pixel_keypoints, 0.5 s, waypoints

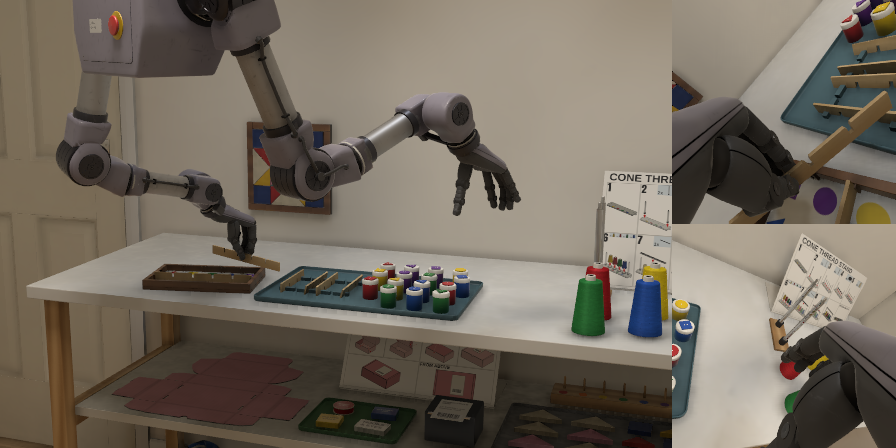R 286 -35 1902, 0 98 20, 79 -12 60, 96, tips 15 -12 123, 26 105 124, 5 106 125, -16 106 122, -40 102 103. L -225 75 2320, 9 96 27, -77 24 -59, 0, tips 15 -41 124, 21 -54 126, 5 -53 125, -11 -51 121, -29 -50 110. Base. Camera 610, 0 -98 -20

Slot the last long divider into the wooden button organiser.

R642384500 L377473507379545506384539511t505467482i498523489m500508496r500505498l500500500 B500500500
